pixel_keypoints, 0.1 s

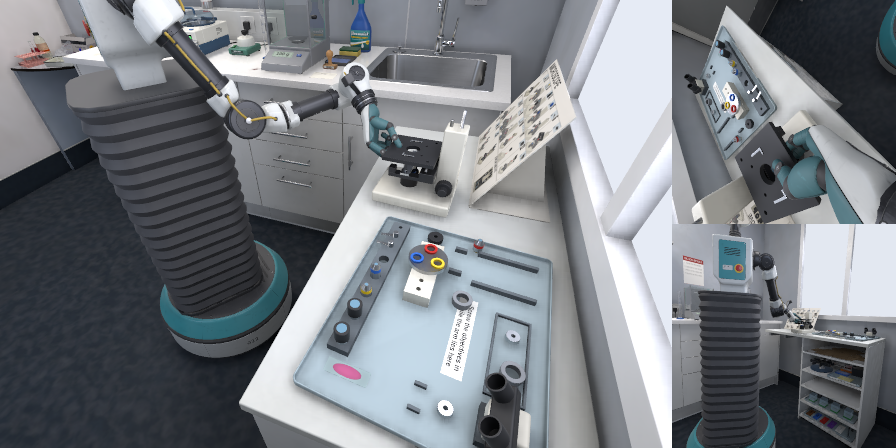R 167 -203 890, 85 45 -26, -40 89 23, 0, tips 27 51 117, 24 69 126, 5 58 120, -10 41 61, -21 40 55. Base. Camera 1382, -3 -76 -65

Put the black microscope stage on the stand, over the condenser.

R523357503565377503562388502t500536468i497473490m500483489r500500500l500500500 B500500500
